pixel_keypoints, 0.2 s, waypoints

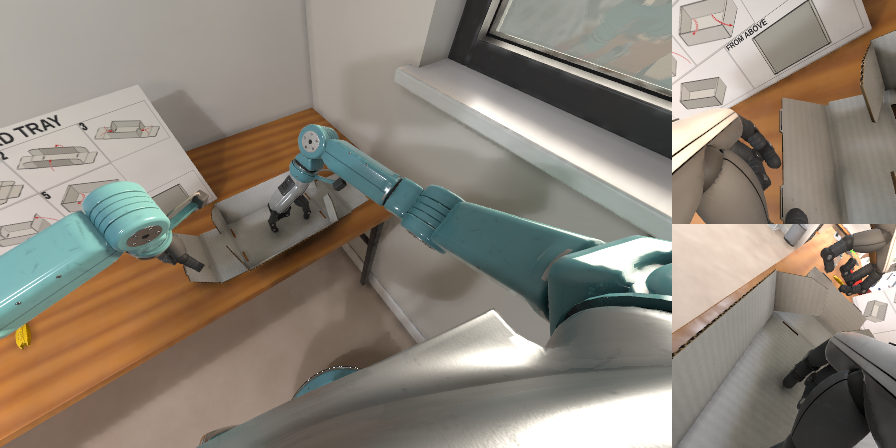R -117 -6 628, 0 57 82, -86 42 -29, 48, tips 17 4 124, 15 90 125, 6 44 74. L -309 84 505, 22 64 74, 89 18 -42, 28, tips 16 -16 107, 16 -75 107, 6 -43 74. Base. Camera 527, 0 -57 -82

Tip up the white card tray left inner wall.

R447453521465493513446505520t497507500i500498501m500500499 L298506486353568481338555491t500500500i500497500m500500500 B500500500
